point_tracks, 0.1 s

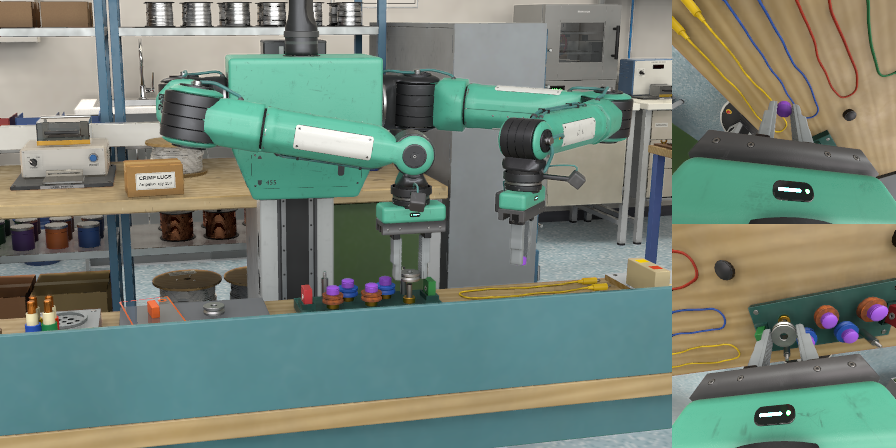R 128 83 1522, 0 97 23, -98 5 -20, 35. L 327 56 1562, 0 98 22, -52 19 -83, 21. Base. Camera 500, 0 -97 -23
0: (410.0, 202.9, 1.494)
1: (424.0, 269.7, 1.528)
2: (393.5, 271.7, 1.516)
10: (522.0, 188.3, 1.536)
11: (515.0, 257.4, 1.545)
12: (522.9, 252.3, 1.579)
base: (0.000, 0.000, 0.000)

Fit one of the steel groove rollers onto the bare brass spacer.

0: (410.0, 205.0, 1.494)
1: (421.4, 271.9, 1.527)
2: (396.3, 273.6, 1.518)
10: (521.9, 188.4, 1.536)
11: (517.1, 256.1, 1.554)
12: (520.9, 253.7, 1.570)
